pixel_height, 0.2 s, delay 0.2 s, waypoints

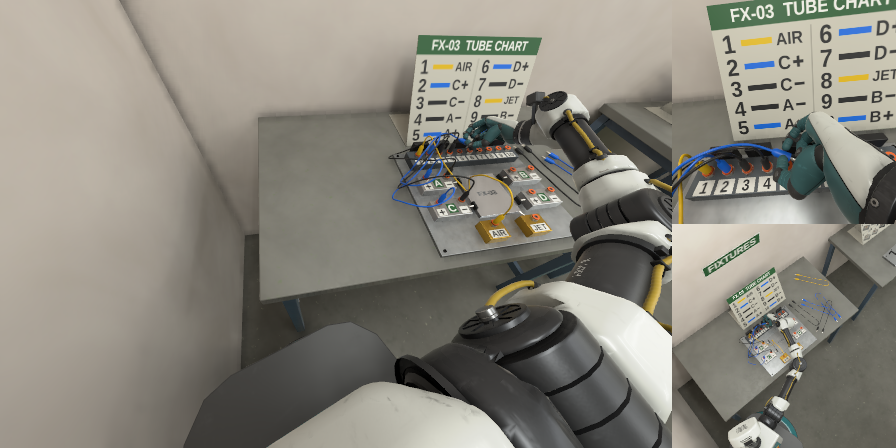R 423 412 589, -65 76 10, 15 0 99, 2, tips 18 34 106, 19 57 108, 7 45 62, -10 43 56, -22 42 51. Base. Head -27 48. Camera 487, 6 84 55, 100 -7 0

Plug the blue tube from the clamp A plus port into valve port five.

R475126134501499500498t500507497i501493496m500499501r500500500l500500500 B500500499 E501500
